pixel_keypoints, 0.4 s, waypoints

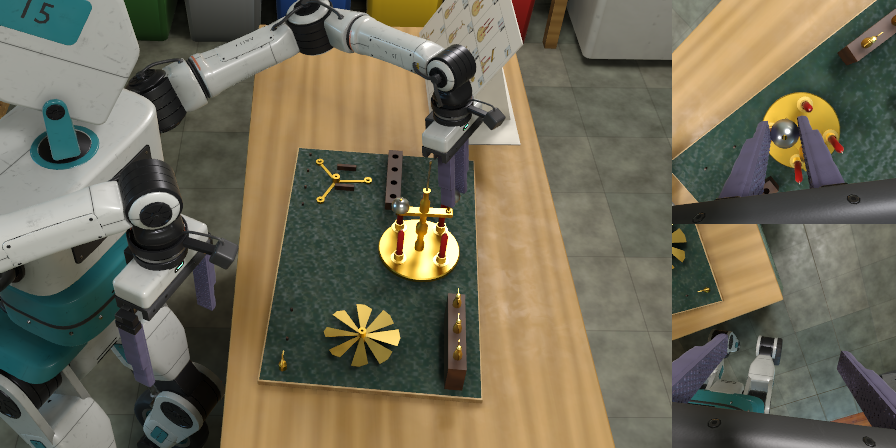R -208 146 1156, -2 69 72, -47 63 -62, 128. L 211 -56 1584, 10 74 66, -56 59 -58, 32. Base. Camera 2137, 2 -69 -72

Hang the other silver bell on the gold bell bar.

R330577500 L614376505609467505622445503 B500500500
